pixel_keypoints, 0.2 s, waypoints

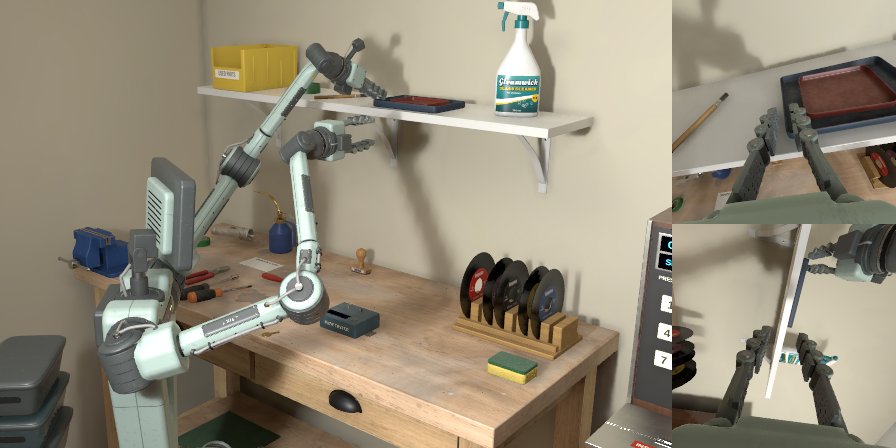R 70 -213 1859, 62 -23 75, 0 -96 -29, 40. L 107 -344 2109, 59 22 78, 76 18 -63, 18. Camera 824, 0 -96 -28

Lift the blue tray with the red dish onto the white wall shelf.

R497373500 L502276484536300484524298484
